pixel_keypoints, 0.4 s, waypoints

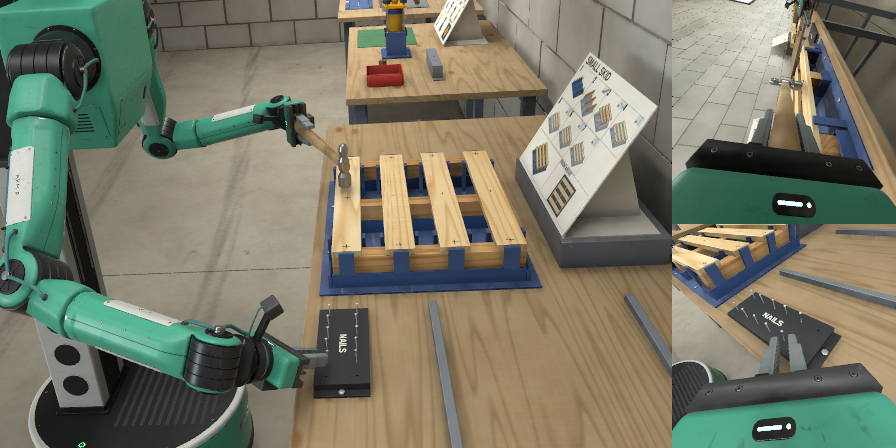R -34 215 1154, 66 11 74, 70 28 -66, 14. L -67 -226 1798, 39 40 -83, 6 89 45, 32. Base. Camera 749, -6 -89 -45

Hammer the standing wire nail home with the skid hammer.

R424700500471690500485703500 L457340498473362492472350500 B500500500
